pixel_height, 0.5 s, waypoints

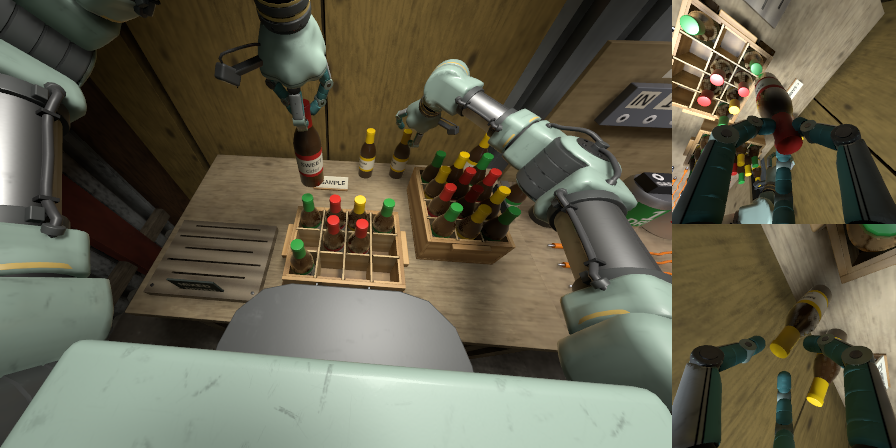R 241 419 652, 2 82 57, -88 29 -38, 50, tips 0 -33 146, 29 17 146, -28 17 146. L -59 215 392, -1 94 34, -88 -17 45, 21, tips 0 19 146, 16 -10 145, -15 -10 145. Base. Camera 628, 0 82 57, 100 0 0

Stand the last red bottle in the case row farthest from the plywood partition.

R410130209500500500501t500500500i500500500m500500500 L359166404500500500486t500471482i470519477m528524475 B500500500
